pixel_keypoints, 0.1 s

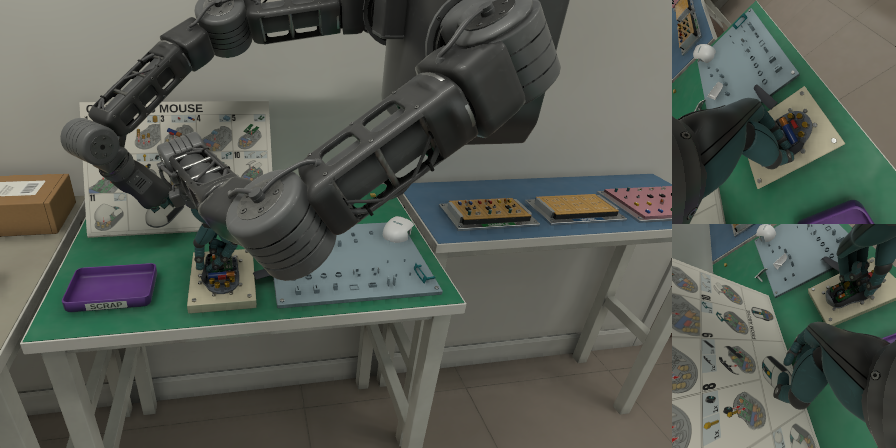R -392 -68 1056, -24 12 96, 77 62 11, 5, tips 17 33 106, 18 62 108, 6 43 74, -10 40 66. L -249 80 932, -44 81 40, -87 -27 -40, 0, tips 15 -36 125, 17 -54 125, 6 -44 69, -10 -41 61. Base. Camera 587, 5 -86 -50

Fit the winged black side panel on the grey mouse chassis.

R314435500316446500327460500t500500500i500500500m500500500r500500499 L393484500t500501500i499497500m500500500r500500501
